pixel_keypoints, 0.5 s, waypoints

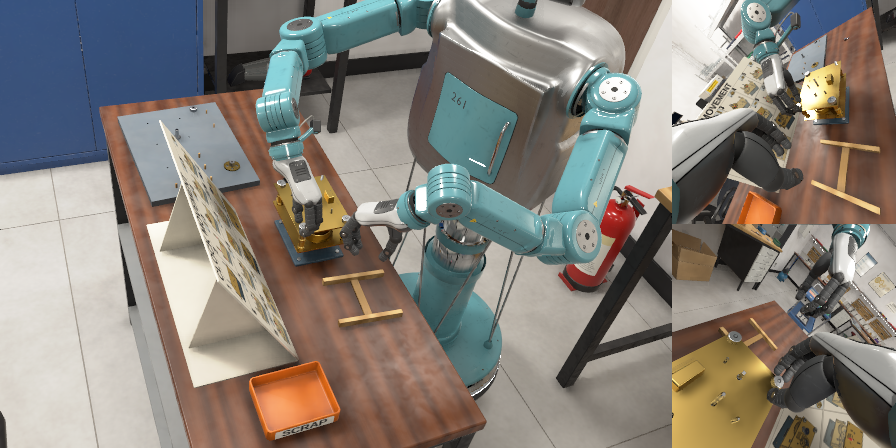R -64 -2 1347, -10 75 65, 47 61 -63, 21, tips 16 29 124, 24 65 125, 6 64 125. L 62 46 1229, -12 72 68, 92 35 -21, 33, tips 16 -23 124, 21 -71 126, 4 -71 126. Base. Camera 1892, 12 -72 -68

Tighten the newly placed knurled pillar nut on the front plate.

R470426499463496493471502507t500506500i500495500m500494500 L544463500548546499519528500t500501500i500500500m500500500 B500500500
